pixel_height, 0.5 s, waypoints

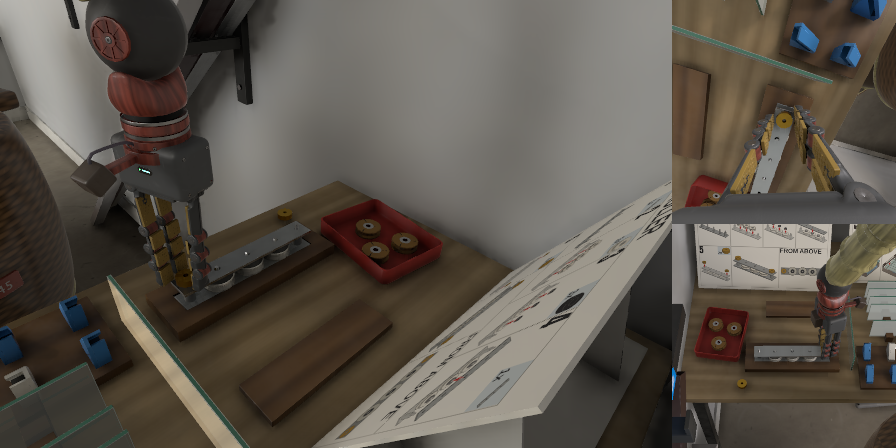R -176 351 405, -1 100 0, -91 -1 42, 33. Camera 418, 3 56 83, 100 -5 0

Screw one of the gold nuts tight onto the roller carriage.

R183268067500372500500
